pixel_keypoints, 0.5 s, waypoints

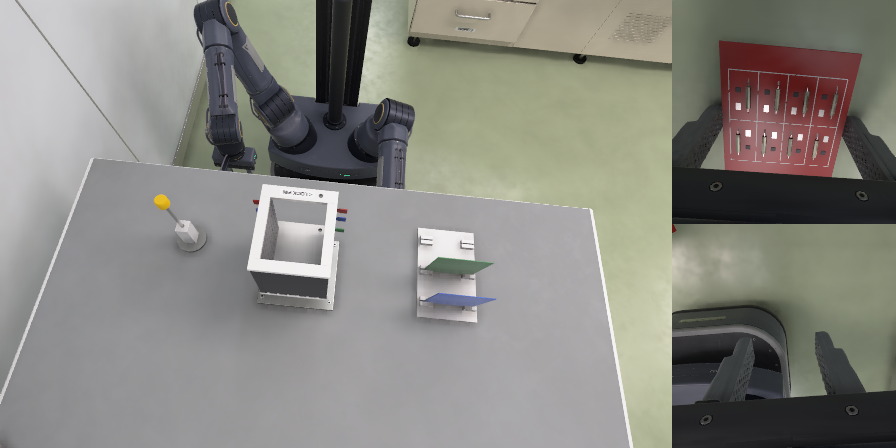R -284 -148 1214, -4 38 92, -99 -10 0, 50. L 78 272 1684, -5 39 92, -17 -91 37, 99. Base. Camera 1665, 4 -39 -92

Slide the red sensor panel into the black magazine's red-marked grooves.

R397392500416427500393423500 L521584496515578495520614498 B501500500
